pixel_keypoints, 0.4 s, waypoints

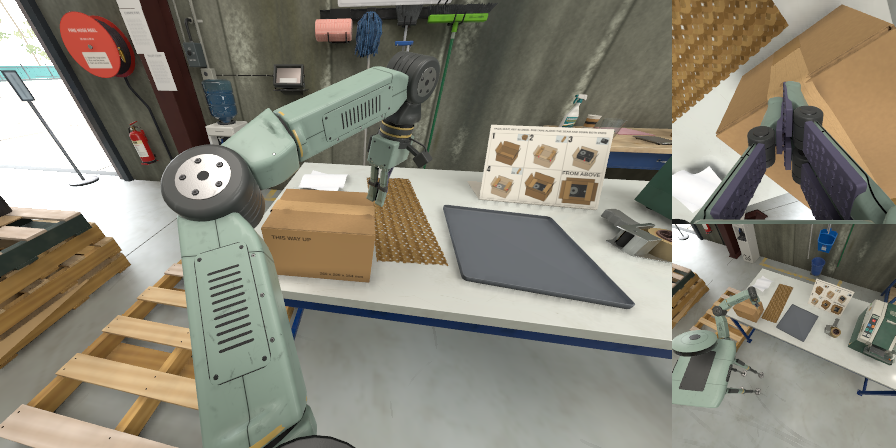R 100 -67 545, -11 75 66, -67 43 -61, 0. Base. Head -12 35. Camera 455, 0 -82 -57

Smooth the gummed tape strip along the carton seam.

R535382513526452506529459500 B500501500 E500500
